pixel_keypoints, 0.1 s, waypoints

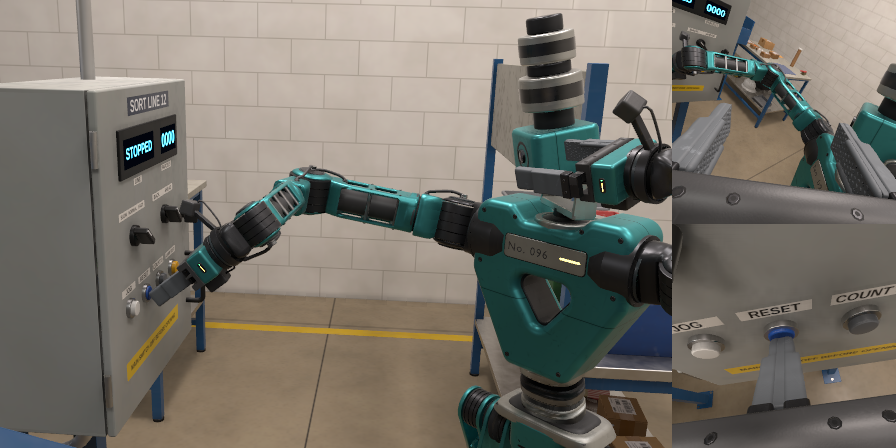R -293 118 1129, -80 57 20, 7 -25 97, 0. L 284 -79 895, -58 -15 80, 78 -40 49, 94. Camera 1527, 3 -97 -25

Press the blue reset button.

R385545500329607500333601500 L795421500737387500684433500
